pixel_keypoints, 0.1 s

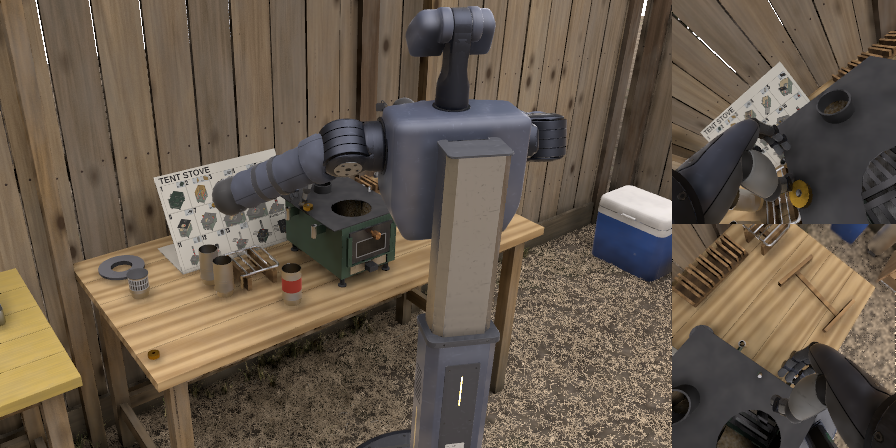R 137 -144 2134, -57 81 14, 59 29 75, 28, tips 15 25 124, 21 68 125, 4 69 125, -13 69 122, -28 71 109. L -109 -75 2080, -8 83 55, 57 49 -66, 34, tips 9 -25 123, 24 -73 125, 6 -73 126, -10 -40 66, -22 -39 59. Base. Camera 1836, 1 -89 -46

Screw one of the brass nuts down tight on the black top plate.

R567379500541424502547430498t500500500i500500500m500500501r500501499l500500500 L468406502471465503462454500t506500501i500501500m500500500r500500500l501500500 B500500500
